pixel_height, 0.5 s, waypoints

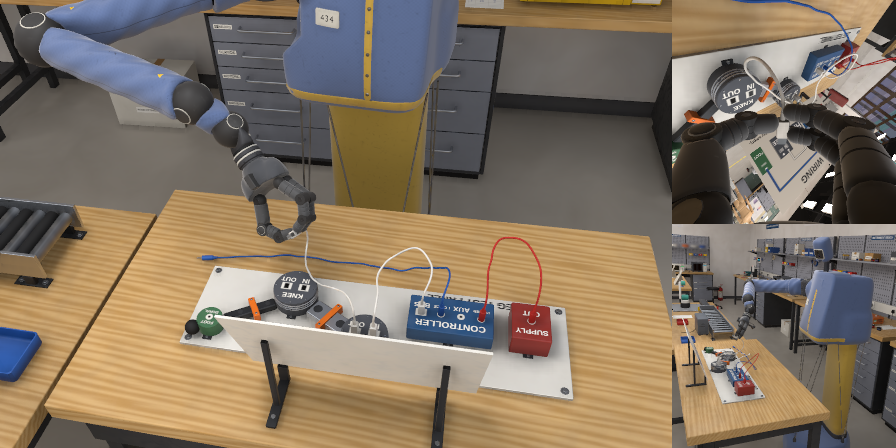R -117 871 911, 53 58 -62, 74 -67 -1, 7, tips 0 -18 158, 15 8 160, -15 15 159. Base. Camera 1028, -3 68 73, 100 5 0

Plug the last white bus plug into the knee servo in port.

R292245155554537420493t500516489i500486492m500486493 B500500500
